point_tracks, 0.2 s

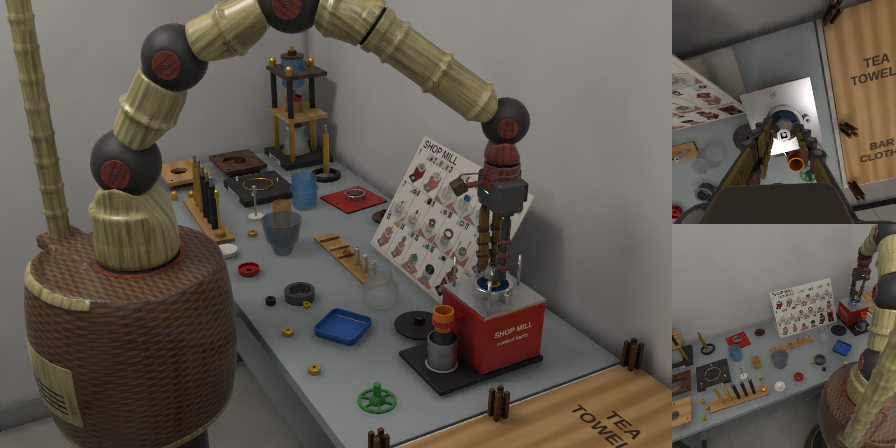R 296 75 1474, 2 90 43, 25 41 -88, 36. Camera 907, -2 -90 -43
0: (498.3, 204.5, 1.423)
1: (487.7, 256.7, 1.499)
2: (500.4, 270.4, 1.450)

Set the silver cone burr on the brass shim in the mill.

0: (497.8, 207.1, 1.425)
1: (488.1, 260.1, 1.498)
2: (498.9, 271.8, 1.456)
